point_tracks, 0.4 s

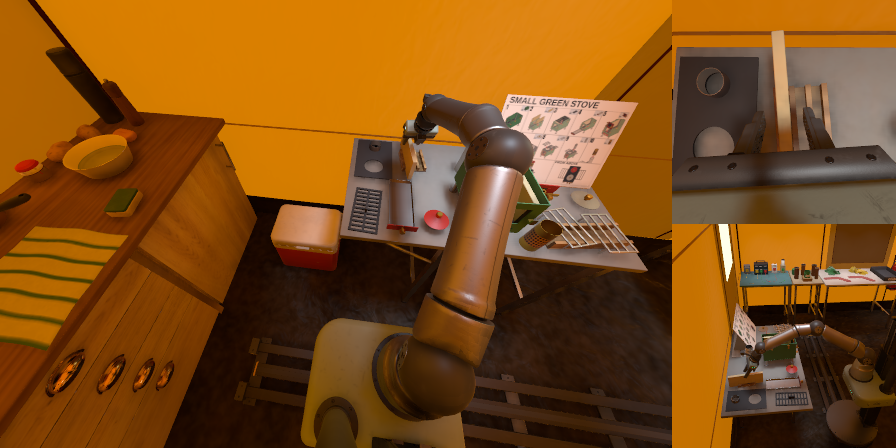R 301 -329 910, 1 8 100, 100 3 -1, 45. Base. Camera 667, 0 -57 -82
0: (421.7, 125.1, 0.790)
1: (402.4, 140.2, 0.910)
2: (418.7, 140.6, 0.909)
base: (0.000, 0.000, 0.000)

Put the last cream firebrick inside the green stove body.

0: (421.6, 125.3, 0.791)
1: (407.9, 140.6, 0.910)
2: (413.0, 140.7, 0.910)
